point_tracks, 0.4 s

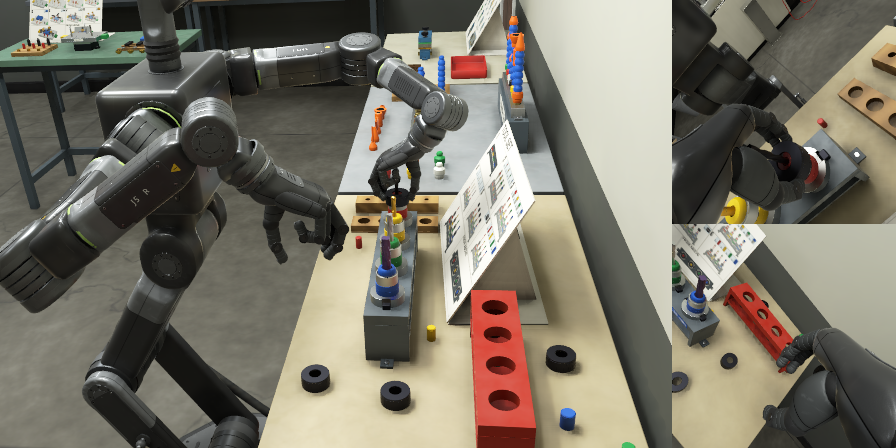R -43 37 997, 6 88 47, 98 -15 16, 48, tips 15 15 124, 24 78 125, 6 79 126, -10 41 66, -21 39 60. L 132 -64 1543, 7 89 46, 95 9 -31, 42, tips 17 -18 124, 24 -75 125, 7 -76 125, -10 -43 56, -22 -42 51. Base. Camera 832, -7 -88 -46
0: (296.2, 170.5, 0.942)
1: (279.5, 253.6, 0.992)
2: (327.6, 246.0, 1.003)
3: (0.015, 0.015, 0.124)
4: (0.024, 0.078, 0.125)
5: (0.006, 0.079, 0.126)
6: (-0.010, 0.041, 0.066)
7: (-0.021, 0.039, 0.060)
10: (394.9, 140.6, 1.488)
11: (410.7, 194.2, 1.533)
12: (382.4, 192.0, 1.553)
13: (0.017, -0.018, 0.124)
14: (0.024, -0.075, 0.125)
15: (0.007, -0.076, 0.125)
16: (-0.010, -0.043, 0.056)
17: (-0.022, -0.042, 0.051)
base: (0.000, 0.000, 0.000)

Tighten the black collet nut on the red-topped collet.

0: (295.8, 171.0, 0.941)
1: (279.1, 254.1, 0.992)
2: (327.4, 246.4, 1.003)
5: (0.006, 0.078, 0.126)
7: (-0.021, 0.039, 0.059)
10: (394.7, 140.9, 1.487)
11: (404.7, 196.0, 1.528)
12: (387.5, 190.4, 1.558)
13: (0.013, -0.032, 0.121)
14: (0.023, -0.070, 0.124)
15: (0.006, -0.069, 0.123)
17: (-0.021, -0.041, 0.051)
